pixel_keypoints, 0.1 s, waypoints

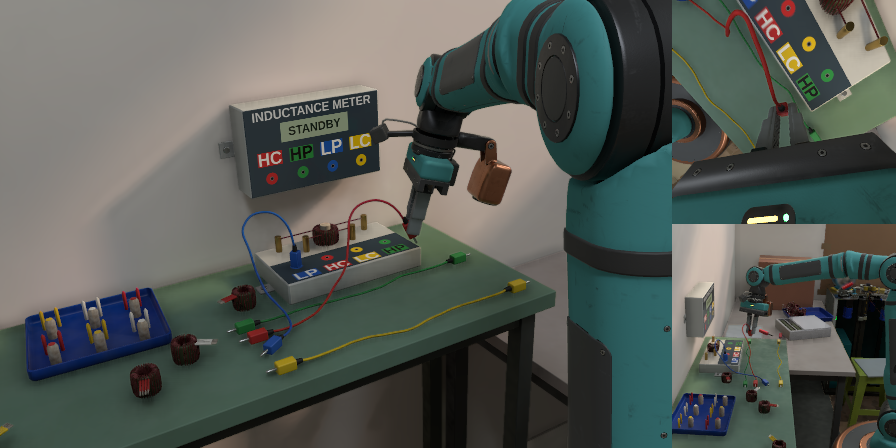R 123 1 1030, -19 91 36, -10 -38 92, 13. Camera 488, -6 -93 -37

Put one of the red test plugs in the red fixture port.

R567425492527514513531507500
